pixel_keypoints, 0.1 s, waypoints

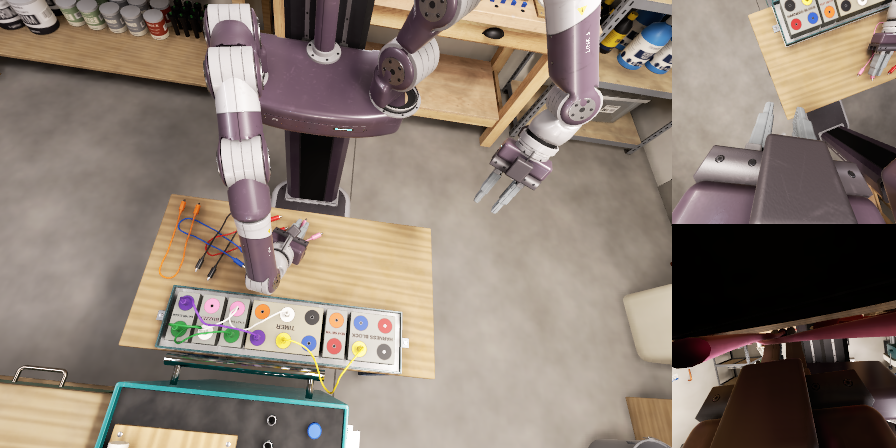R -96 7 932, 31 -51 80, -90 -42 8, 11. L 319 -48 699, -35 70 63, -81 -56 18, 30. Base. Camera 873, 11 -41 -90

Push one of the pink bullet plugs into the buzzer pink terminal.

R431512328467483341460474341 L690395501636452502663478498 B500500500
